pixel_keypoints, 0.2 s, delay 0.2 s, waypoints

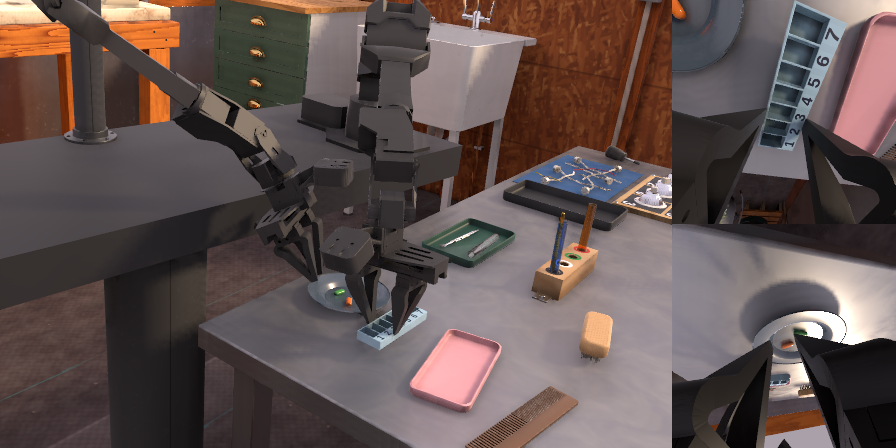R -29 65 996, 42 88 22, 25 -35 90, 22. L 59 124 887, -4 95 30, 80 21 -56, 35. Camera 489, 9 -92 -38

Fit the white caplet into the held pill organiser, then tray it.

R442455500475577498484557502 L570495515584630529546623505
